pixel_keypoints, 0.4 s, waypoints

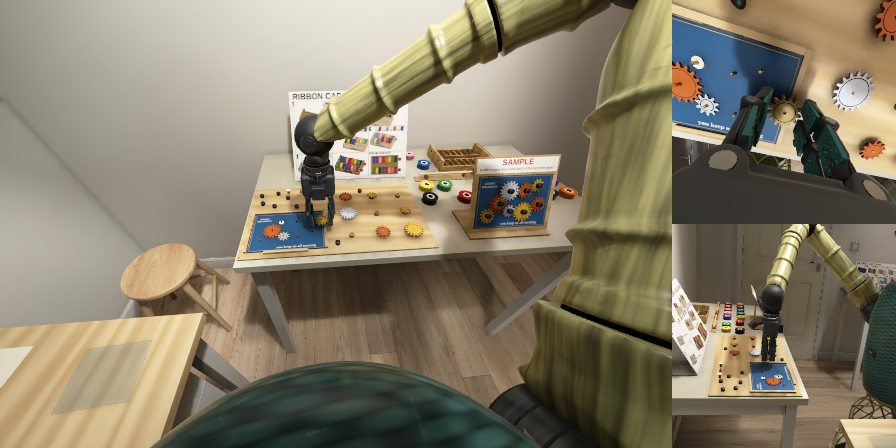R -43 -23 659, 1 71 70, 100 -5 4, 40. Camera 1300, 0 -71 -70

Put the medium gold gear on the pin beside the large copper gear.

R433447451432501458451500456
